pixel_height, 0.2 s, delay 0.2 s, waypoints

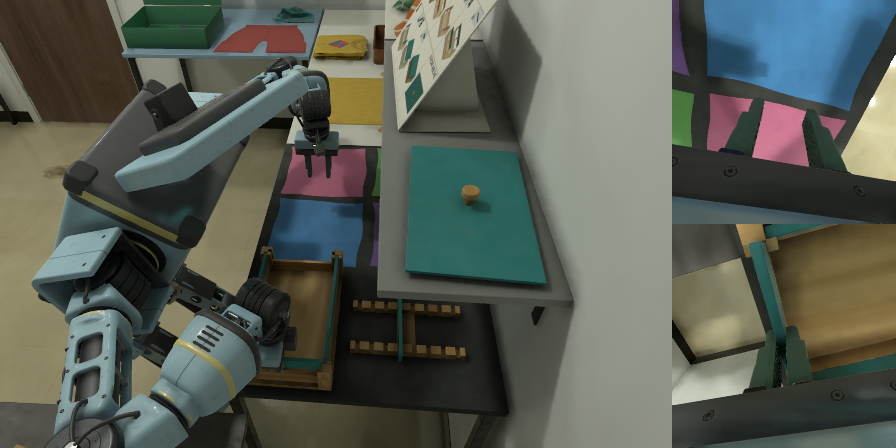R -134 819 460, 1 100 7, 9 -7 99, 7. L -66 779 1008, 0 100 0, -100 0 10, 40. Base. Camera 910, -2 70 72, 100 3 0

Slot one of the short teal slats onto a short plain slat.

R278360087493500501493 L318172131500499500500 B500500500
